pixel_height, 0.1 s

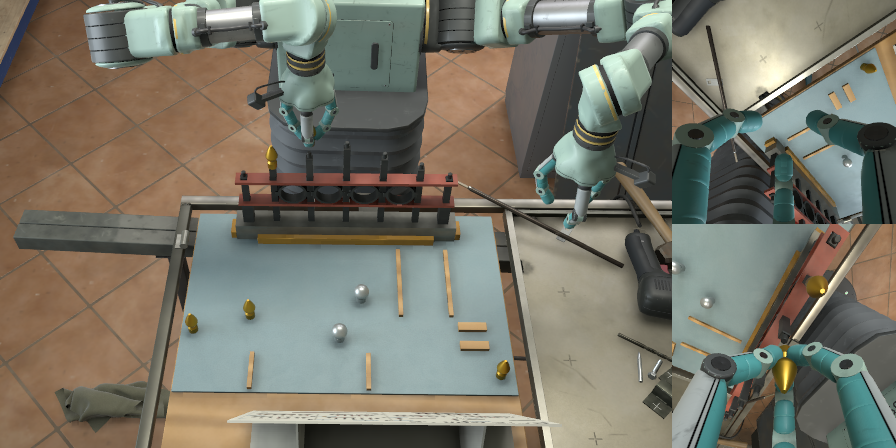R -43 900 939, 1 100 0, 1 0 100, 7, tips 0 -10 146, 10 6 145, -11 7 146. L 370 913 794, 0 100 0, -8 0 -100, 46, tips 0 31 147, 26 -15 146, -27 -16 146. Base. Camera 1186, 0 77 64, 100 0 0

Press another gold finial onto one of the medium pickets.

R308135286500500500499t500517490i479489485m523485484 L567204274i500500500m500500500 B500500500
